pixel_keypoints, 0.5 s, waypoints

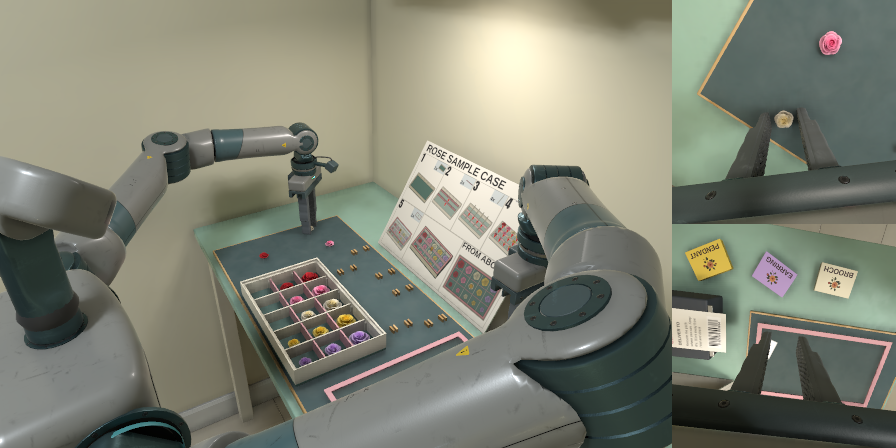R 290 185 774, 5 87 49, -89 27 -38, 34. L -75 5 1430, 5 87 49, -31 48 -82, 35. Base. Camera 727, -5 -87 -49

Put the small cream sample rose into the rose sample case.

R698584500700669500674688500 L469443499470504504475495494 B500500500
